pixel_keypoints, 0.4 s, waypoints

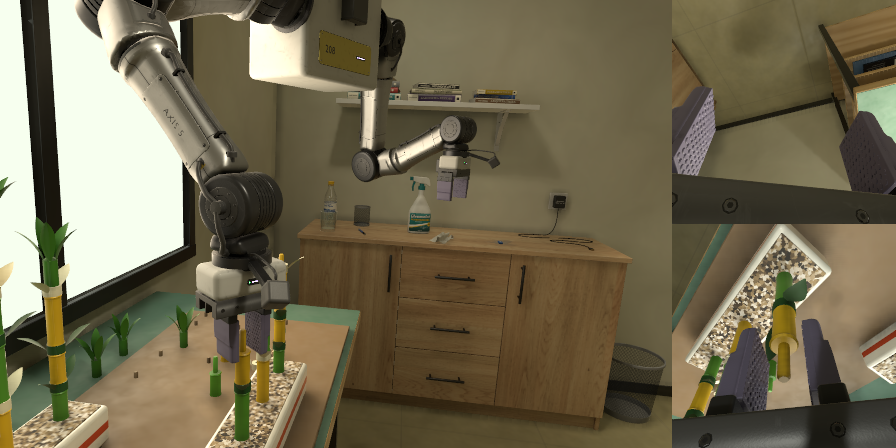R -115 147 563, -4 98 17, -75 9 -66, 28. L 316 -80 1247, -4 98 18, -60 12 -79, 94. Base. Camera 441, 4 -98 -18

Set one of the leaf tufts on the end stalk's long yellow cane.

R394422499425560521360578474 L619388500 B500500500
